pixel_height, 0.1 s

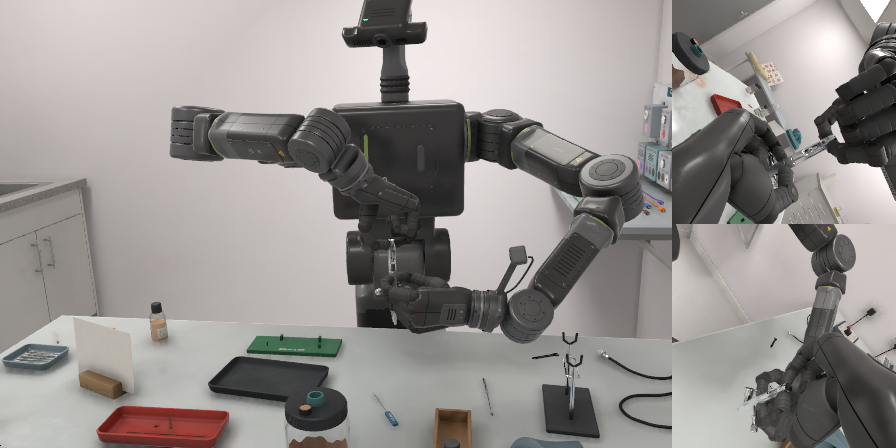R 80 279 929, 7 100 5, 94 -8 32, 0, tips 17 35 106, 19 56 107, 7 44 66, -10 40 58, -21 40 53. L 69 325 939, -70 -21 68, 70 -2 72, 0, tips 18 -36 106, 19 -55 108, 7 -45 62, -11 -43 55, -23 -42 51. Base. Camera 502, -1 24 97, 100 4 0

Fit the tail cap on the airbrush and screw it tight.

R392251223501536501501t501508496i501492496m500500498r500501499l500501498 L387276177t502481489i505521482m500500499r500500500l501500499
